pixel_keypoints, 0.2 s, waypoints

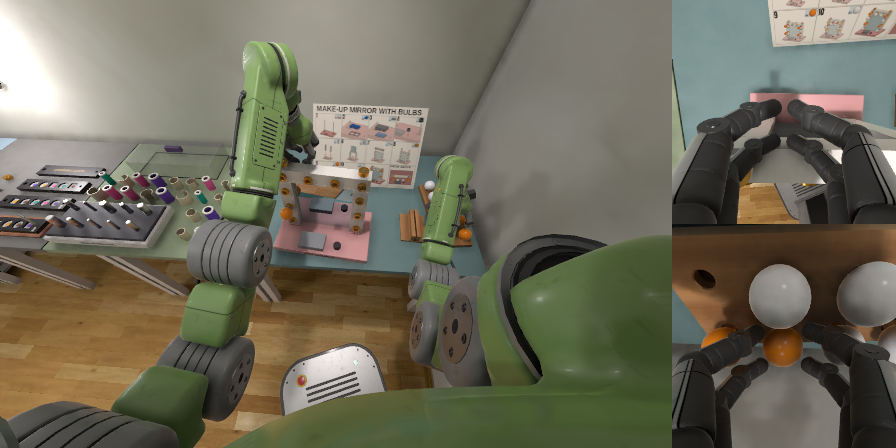R 435 -19 792, 47 50 73, -3 -82 58, 32, tips 18 -24 147, 18 24 147, -18 24 147, -18 -24 147. L -95 -191 621, 6 26 96, 98 14 -10, 4, tips 19 10 146, 18 -10 146, -18 -11 147, -18 11 147. Base. Camera 1470, 0 -57 -82

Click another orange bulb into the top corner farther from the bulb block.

R619463504624498509620485499t500507500i500493499m500493499r500507499 L454354503470399501460396503t500500500i500500500m500499501r500502501 B500500500
